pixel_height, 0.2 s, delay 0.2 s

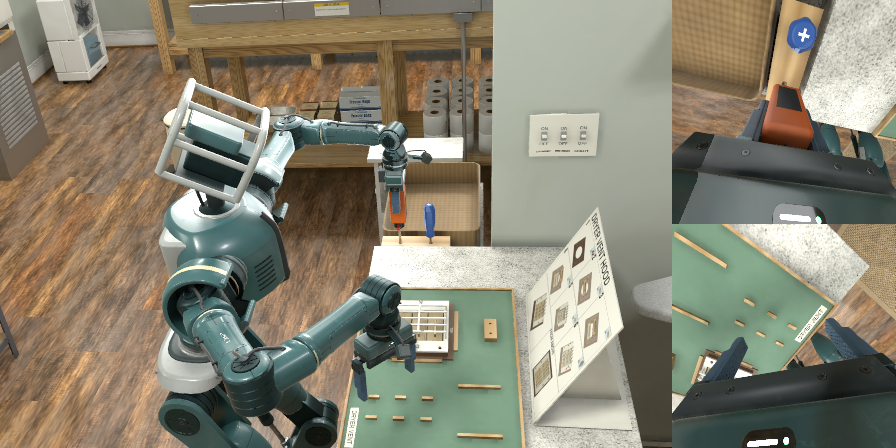R -5 1120 1197, -1 100 -1, -80 -1 -60, 110. L 60 1158 1920, -1 100 2, -14 1 -99, 42. Base. Camera 1267, -5 53 85, 100 9 0

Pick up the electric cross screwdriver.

R385378146 L395175203500500500490 B500500500
